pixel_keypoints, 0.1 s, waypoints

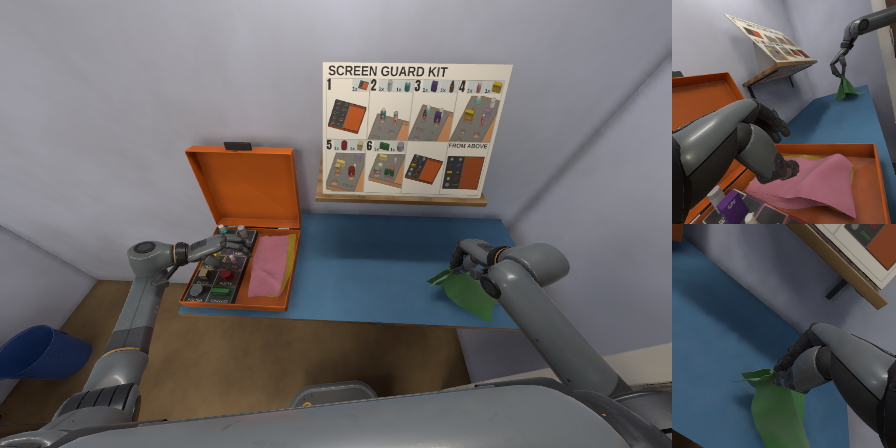R 338 120 627, -5 64 77, -3 -77 64, 0, tips 16 37 125, 24 51 125, 6 50 125, -13 47 121. L -289 109 678, 61 48 63, -66 75 7, 40, tips 17 -19 124, 26 -75 125, 6 -75 124, -15 -76 121. Base. Head -5 50. Camera 718, 0 -64 -77

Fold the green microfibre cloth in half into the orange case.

R626521491609566488605552497t501513496i499493497m500497498r500500500 L370522499400564490416537500t500501500i500500500m500500500r500500500 B500500500 E501500
